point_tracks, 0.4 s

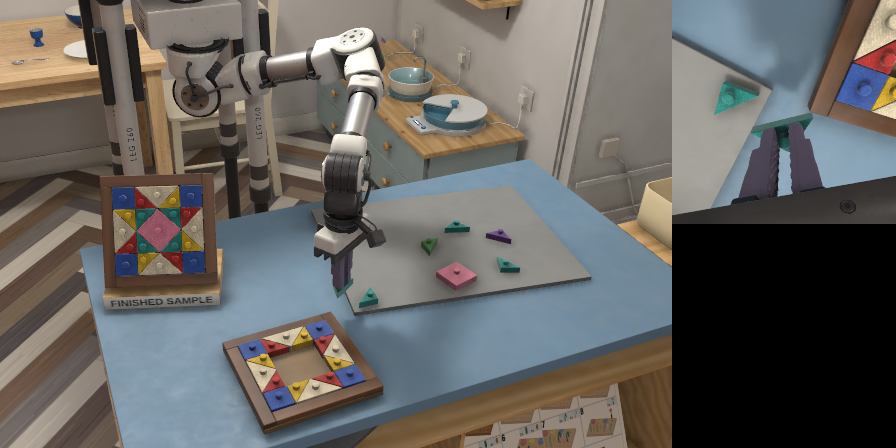R 10 101 1411, -1 84 55, -57 45 -69, 11. Base. Camera 936, 1 -84 -54
0: (341.7, 223.2, 1.345)
1: (345.3, 273.3, 1.422)
2: (335.9, 281.6, 1.400)
base: (0.000, 0.000, 0.000)

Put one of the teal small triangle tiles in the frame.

0: (299.5, 255.2, 1.263)
1: (303.2, 307.8, 1.336)
2: (298.2, 314.5, 1.321)
